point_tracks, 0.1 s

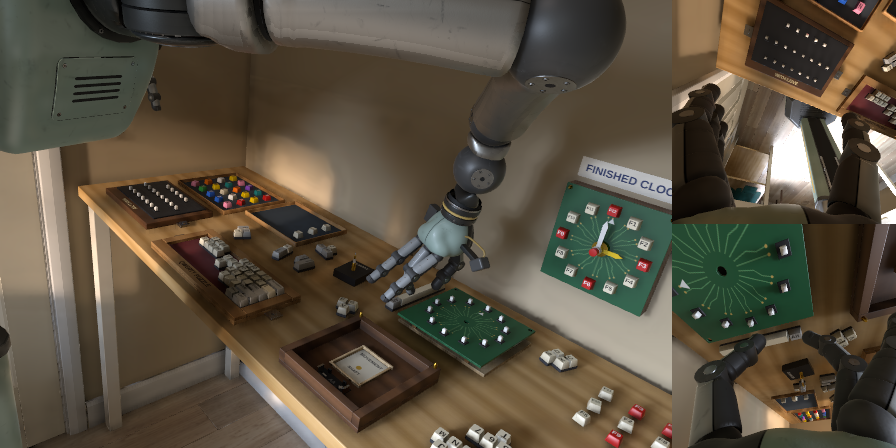R 156 105 883, -26 81 53, -86 7 -51, 40, tips 0 -29 145, 23 102 129, 0 28 147, -23 103 129. L -458 -285 1136, -12 91 39, 87 29 -41, 126, tips 0 76 145, 23 -74 147, 0 -74 147, -23 -74 147. Base. Camera 1317, 12 -91 -39
0: (450.0, 228.1, 0.820)
1: (437.0, 281.1, 0.899)
2: (410.7, 285.5, 0.868)
3: (0.000, -0.029, 0.145)
4: (0.023, 0.102, 0.129)
5: (0.000, 0.028, 0.147)
6: (-0.023, 0.103, 0.129)
10: (128.7, 39.9, 1.089)
11: (154.2, 102.4, 1.106)
12: (108.7, 90.5, 1.166)
13: (0.000, 0.076, 0.145)
14: (0.023, -0.074, 0.147)
15: (0.000, -0.074, 0.147)
16: (-0.023, -0.074, 0.147)
base: (0.000, 0.000, 0.000)

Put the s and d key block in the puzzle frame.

0: (485.6, 238.2, 0.800)
1: (468.9, 290.4, 0.881)
2: (442.8, 294.9, 0.852)
3: (0.000, -0.030, 0.145)
6: (-0.023, 0.102, 0.129)
10: (128.8, 39.9, 1.089)
11: (154.3, 102.4, 1.106)
12: (108.8, 90.5, 1.166)
